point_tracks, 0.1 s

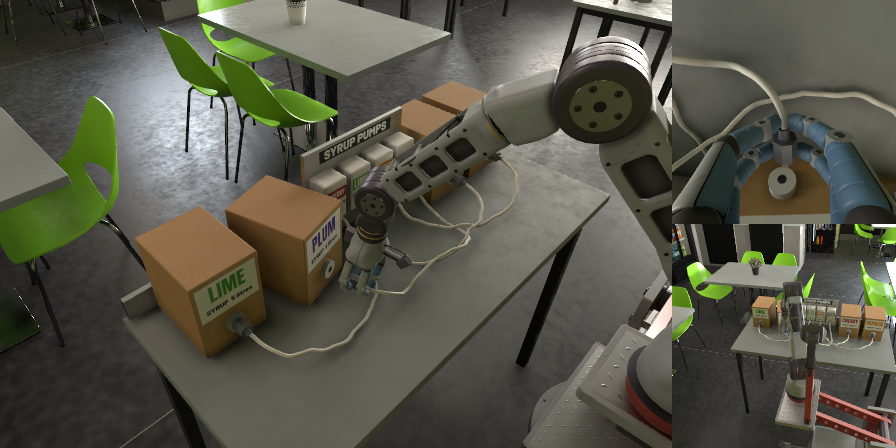R 53 124 1050, -10 72 69, -53 55 -65, 4, tips 19 -9 146, 18 11 147, -18 20 145, -18 -18 145. Camera 836, -1 -77 -64
0: (368.5, 242.7, 0.967)
1: (362.8, 278.0, 1.058)
2: (357.2, 285.0, 1.042)
3: (0.019, -0.009, 0.146)
4: (0.018, 0.011, 0.147)
5: (-0.018, 0.020, 0.145)
6: (-0.018, -0.018, 0.145)

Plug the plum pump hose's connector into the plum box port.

0: (367.9, 242.0, 0.970)
1: (361.6, 277.9, 1.059)
2: (356.9, 283.7, 1.046)
3: (0.019, 0.029, 0.118)
4: (0.018, -0.042, 0.101)
5: (-0.018, -0.029, 0.110)
6: (-0.018, 0.029, 0.111)
